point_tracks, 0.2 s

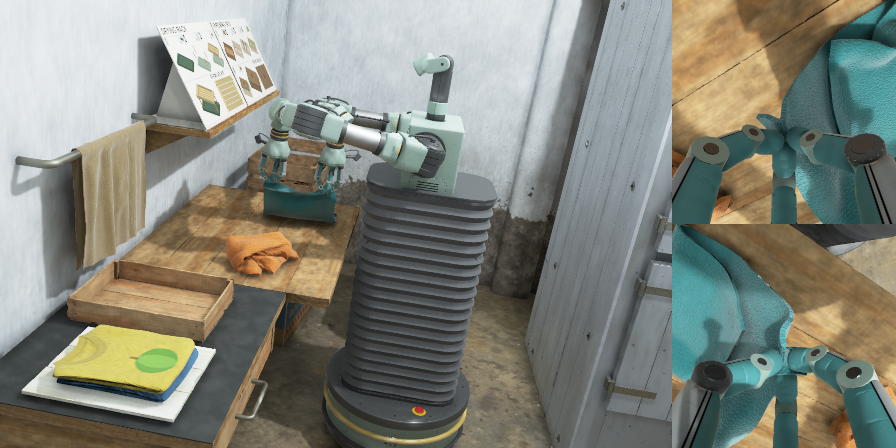R -28 -119 2105, -16 90 40, -14 38 -91, 6, tips 0 -9 147, 10 6 147, -9 8 146. L -218 -149 2122, -20 89 41, 15 -39 91, 0, tips 0 11 144, 6 -5 142, -3 -2 141. Base. Camera 1593, 11 -93 -35
0: (332.3, 153.8, 2.057)
1: (327.2, 186.2, 2.117)
2: (325.9, 188.8, 2.093)
3: (0.000, -0.009, 0.147)
4: (0.010, 0.006, 0.147)
5: (-0.009, 0.008, 0.146)
10: (276.3, 145.8, 2.072)
11: (271.2, 178.2, 2.131)
12: (269.8, 180.1, 2.113)
13: (0.000, 0.011, 0.144)
14: (0.006, -0.005, 0.142)
15: (-0.003, -0.002, 0.141)
base: (0.000, 0.000, 0.000)

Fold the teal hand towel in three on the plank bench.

0: (336.2, 140.4, 2.064)
1: (331.0, 171.4, 2.138)
2: (328.7, 176.4, 2.093)
3: (0.000, 0.018, 0.128)
4: (-0.023, -0.013, 0.119)
5: (0.022, -0.012, 0.120)
10: (280.6, 132.8, 2.081)
11: (275.1, 164.0, 2.149)
12: (272.5, 167.4, 2.117)
13: (0.000, -0.010, 0.130)
14: (-0.017, 0.010, 0.123)
15: (0.016, 0.009, 0.124)
